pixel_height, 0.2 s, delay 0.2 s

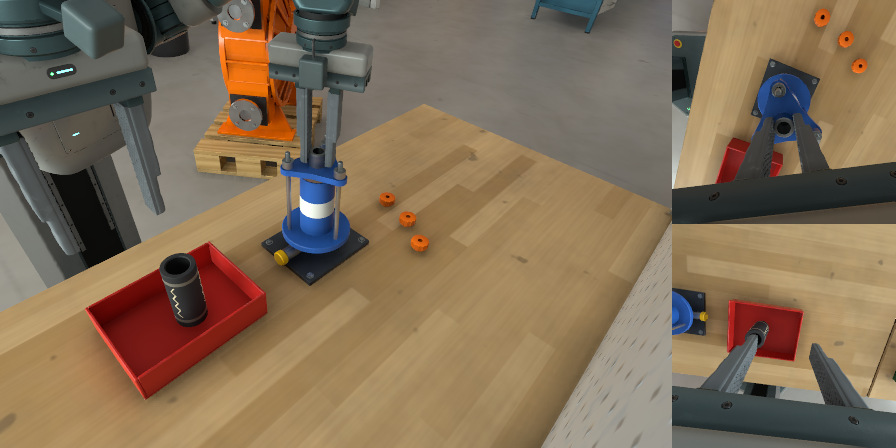R -204 276 309, 0 100 0, -70 0 -71, 74. L -10 347 552, 0 100 0, 97 0 -25, 27. Camera 541, 3 66 75, 100 -5 0

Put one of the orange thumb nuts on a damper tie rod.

R111216265500500500500 L317153194500500500515
